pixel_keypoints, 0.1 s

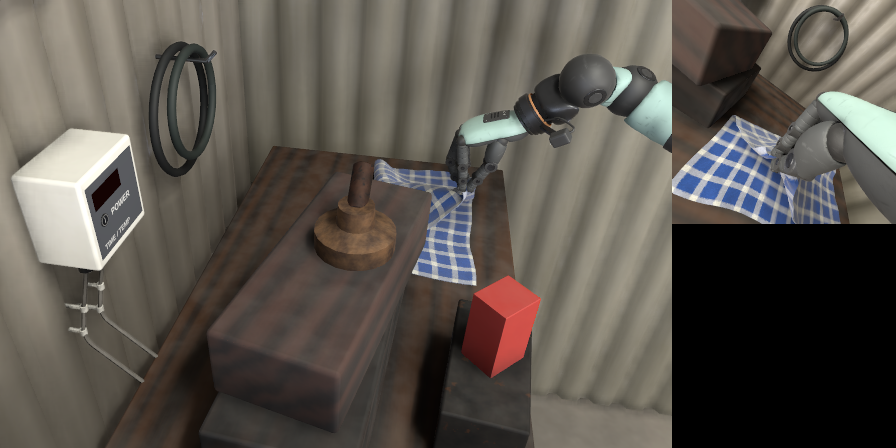R 213 -68 971, -18 78 61, -96 -28 7, 0, tips 14 37 126, 21 50 125, 5 52 126, -11 47 122, -28 49 110. Camera 643, 3 -81 -58

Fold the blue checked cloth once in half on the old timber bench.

R648383499632480497620476495t501517495i499493497m500495498r500500500l500500500
